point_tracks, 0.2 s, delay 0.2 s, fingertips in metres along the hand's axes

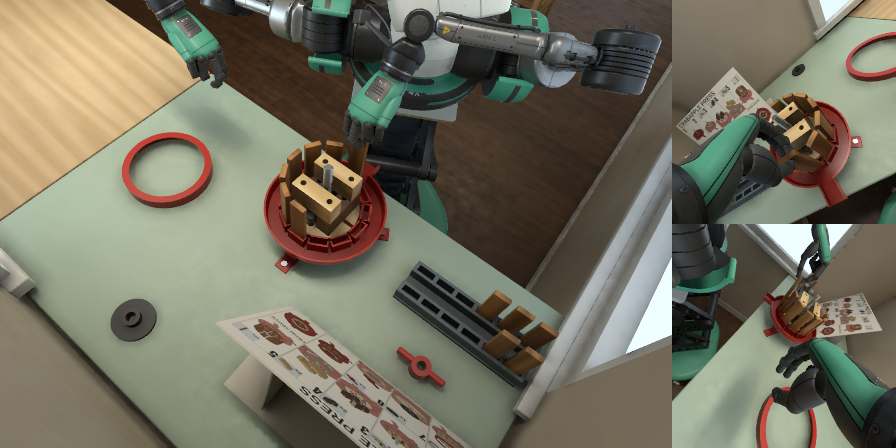R -263 -311 969, -6 50 87, 77 58 -28, 21, tips 15 28 124, 23 64 125, 6 65 126, -10 40 66, -22 39 60. L 46 -165 878, -5 50 87, 64 -65 41, 7, tips 15 -34 124, 23 -57 125, 7 -56 125, -10 -42 56, -22 -42 51. Base. Camera 895, 6 -49 -87
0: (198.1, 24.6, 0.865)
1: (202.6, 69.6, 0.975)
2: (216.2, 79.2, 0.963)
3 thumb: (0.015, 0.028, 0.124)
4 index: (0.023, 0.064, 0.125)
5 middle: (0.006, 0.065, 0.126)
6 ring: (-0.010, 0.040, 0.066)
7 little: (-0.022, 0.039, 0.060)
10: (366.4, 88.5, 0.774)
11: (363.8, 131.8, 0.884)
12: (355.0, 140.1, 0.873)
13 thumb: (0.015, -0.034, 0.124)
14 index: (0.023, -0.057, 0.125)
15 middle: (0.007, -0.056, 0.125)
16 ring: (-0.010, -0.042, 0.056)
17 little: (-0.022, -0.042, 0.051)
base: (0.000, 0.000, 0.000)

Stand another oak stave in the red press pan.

0: (198.1, 24.5, 0.865)
1: (202.6, 69.5, 0.975)
2: (216.3, 79.1, 0.963)
3 thumb: (0.015, 0.029, 0.124)
4 index: (0.024, 0.065, 0.126)
7 little: (-0.021, 0.039, 0.060)
10: (362.1, 91.5, 0.776)
11: (360.0, 135.6, 0.884)
12: (353.2, 141.5, 0.876)
13 thumb: (0.015, -0.049, 0.119)
14 index: (0.022, -0.051, 0.123)
15 middle: (0.006, -0.047, 0.122)
16 ring: (-0.010, -0.043, 0.056)
